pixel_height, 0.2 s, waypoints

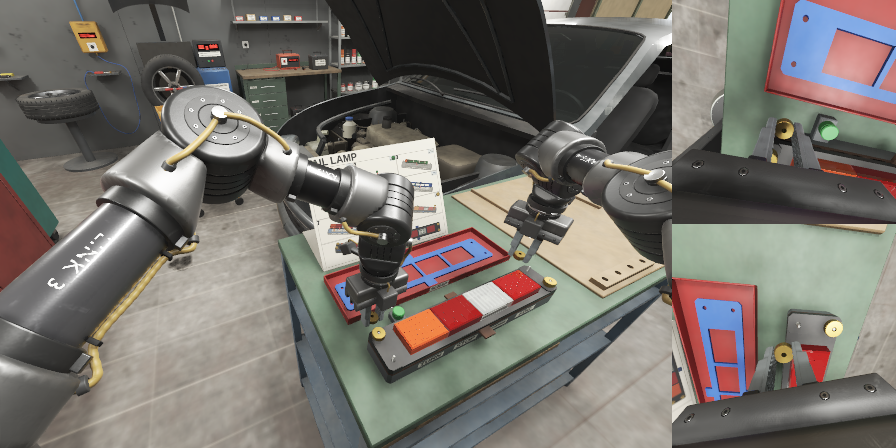R 442 456 506, 0 100 0, 67 0 -74, 23. L 76 501 362, 0 100 0, 90 1 43, 23. Base. Camera 555, 0 59 81, 100 0 0

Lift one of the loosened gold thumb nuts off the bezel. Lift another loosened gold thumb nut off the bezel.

R513252099500565500477 L370325020500501499477 B500500500
